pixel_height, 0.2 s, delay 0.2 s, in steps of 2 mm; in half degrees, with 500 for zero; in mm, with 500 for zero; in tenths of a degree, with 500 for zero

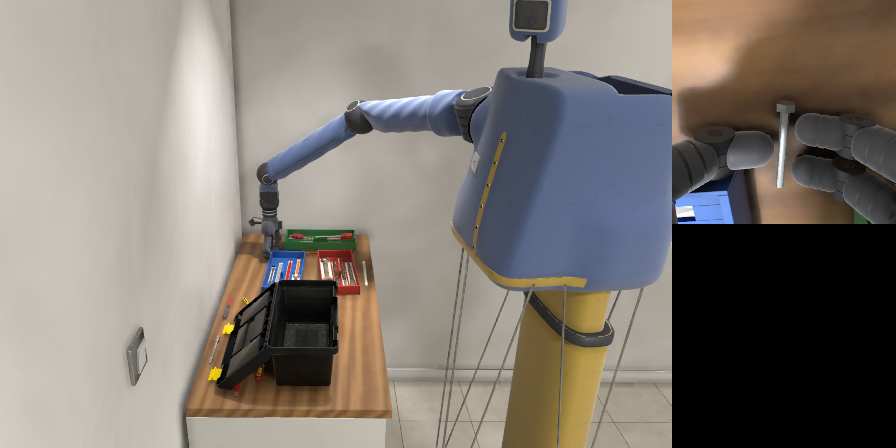R -252 1059 2155, 0 100 0, 16 0 99, 12, tips 0 -18 158, 15 16 160, -15 16 160. Base. Camera 1061, 1 39 92, 100 -1 0

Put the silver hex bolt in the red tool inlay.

R270254001500500500488t500507501i500493501m500493501 B500500500
